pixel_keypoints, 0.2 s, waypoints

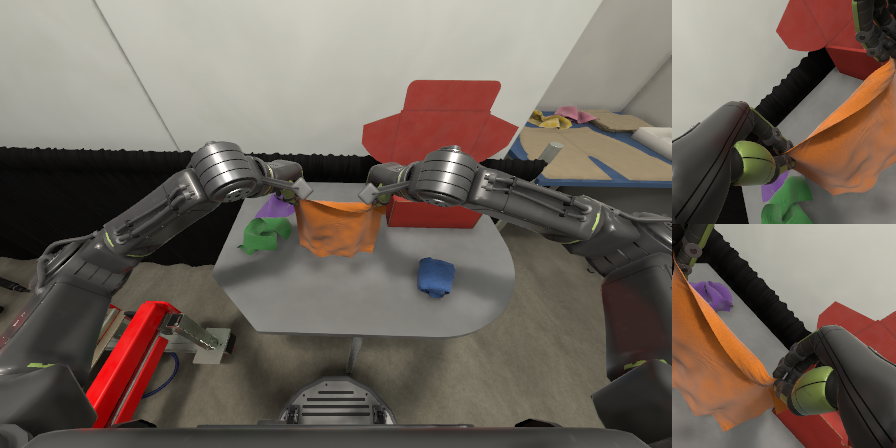R 92 -50 522, -7 49 87, -29 -84 46, 0, tips 15 46 122, 21 58 125, 4 55 124, -12 53 122, -28 55 109. L -92 -54 517, 6 51 86, -30 83 -47, 0, tips 15 -46 124, 23 -52 126, 3 -45 124, -13 -46 122, -28 -49 110. Base. Head 0 48. Camera 1360, 0 -67 -74

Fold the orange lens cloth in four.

R550415528539474519535465520t503513494i499489496m501496498r500500500l500500500 L449413535459474525462465525t503477488i496518493m501505497r500500500l500500500 B500500500
